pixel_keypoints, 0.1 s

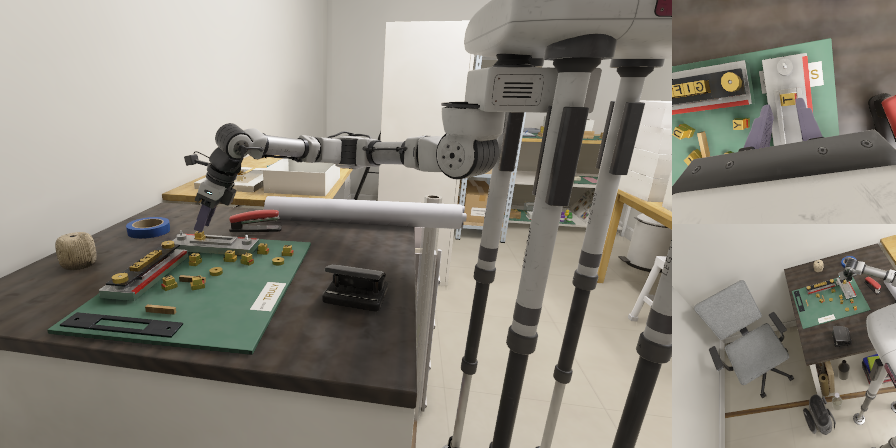R -328 -1 982, -43 84 34, 7 -34 94, 32. Base. Camera 404, 1 -94 -33

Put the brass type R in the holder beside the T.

R392434494375507483377497483 B500500500
